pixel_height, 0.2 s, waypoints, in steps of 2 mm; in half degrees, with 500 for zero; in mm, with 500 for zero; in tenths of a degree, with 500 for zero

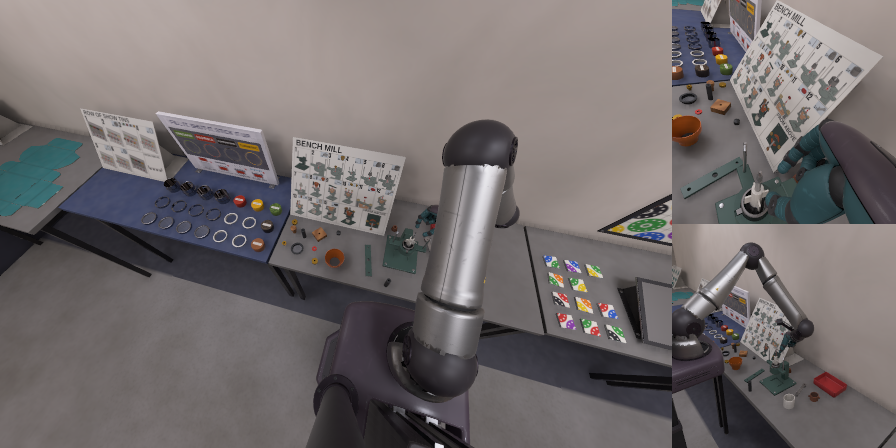R 304 685 395, -39 90 -19, -51 -4 86, 12, tips 15 28 124, 15 66 126, 6 44 74, -10 40 66, -22 39 60. Base. Camera 1717, 0 85 52, 100 0 0

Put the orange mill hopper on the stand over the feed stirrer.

R426224526500500500499t500500500i500500500m500500500r499501500l500500500
